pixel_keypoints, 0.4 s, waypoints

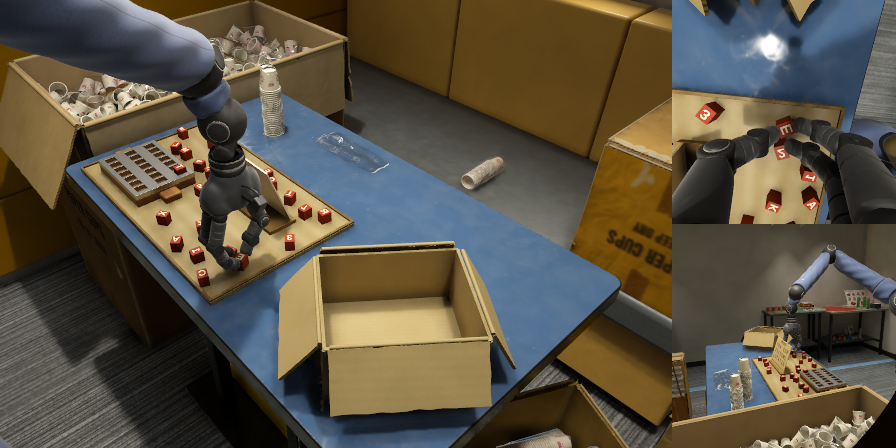R -179 49 1051, -1 79 61, -72 42 -55, 10, tips 0 -17 176, 15 21 178, -15 11 175. Base. Camera 1492, 0 -78 -62

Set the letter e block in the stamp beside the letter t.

R373406513386486509376493514t500507497i500490497m500499500 B500500500
